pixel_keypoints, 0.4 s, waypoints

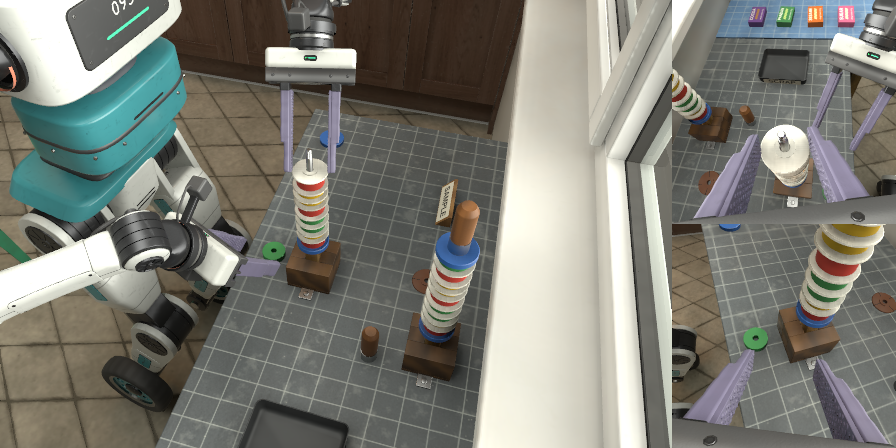R -134 52 932, 41 12 90, 76 49 -41, 67. L -39 -90 850, -2 99 17, -100 -3 2, 53. Base. Camera 870, 0 -65 -76

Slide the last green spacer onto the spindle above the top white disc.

R375535506401525505438565505 L474284506444405506502406506 B500500500
